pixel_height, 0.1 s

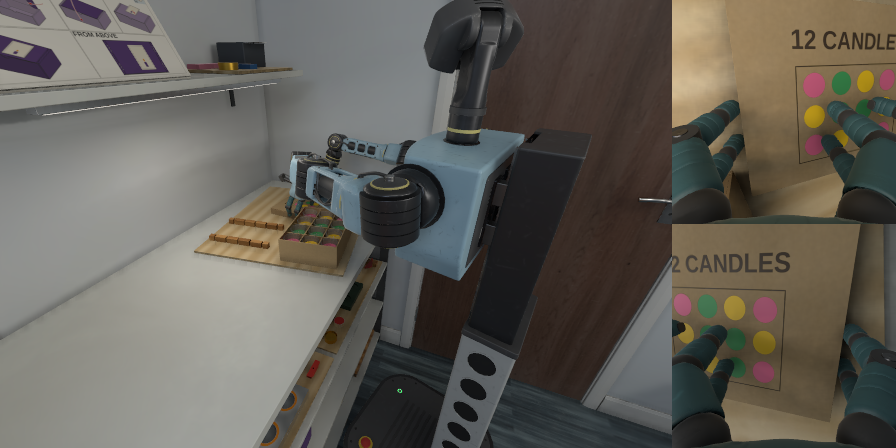R -61 513 1204, -33 94 -10, 36 22 90, 102, tips 19 -59 131, 19 60 131, -19 59 131, -19 -59 131. L -129 513 1065, -9 93 37, 48 -28 83, 77, tips 19 46 131, 19 -47 131, -19 -47 131, -19 46 131. Base. Camera 555, 0 48 88, 100 -1 0

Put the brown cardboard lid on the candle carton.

R319193041500500500499t500501501i500499500m500499500r500501500 L300207042500500500499t500500500i500501500m500501500r500500500 B500500500
